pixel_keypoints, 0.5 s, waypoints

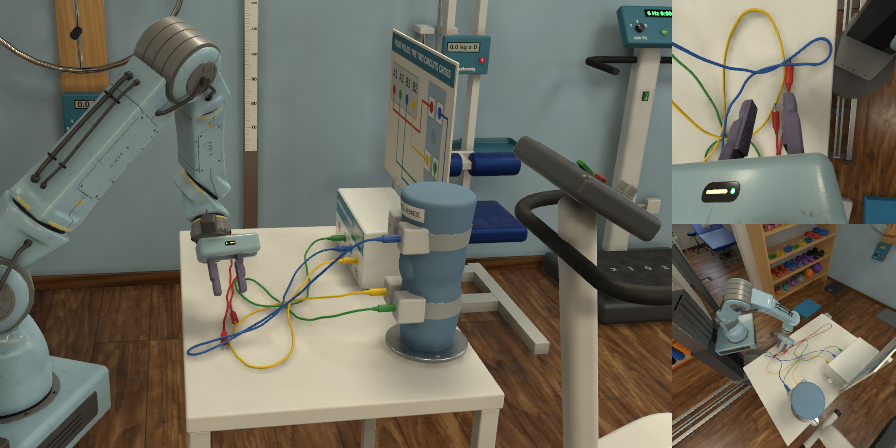R -195 107 1390, 21 93 -31, -93 10 -35, 32. Base. Camera 673, 4 -94 -35

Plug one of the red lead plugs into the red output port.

R376524512393620502363623508
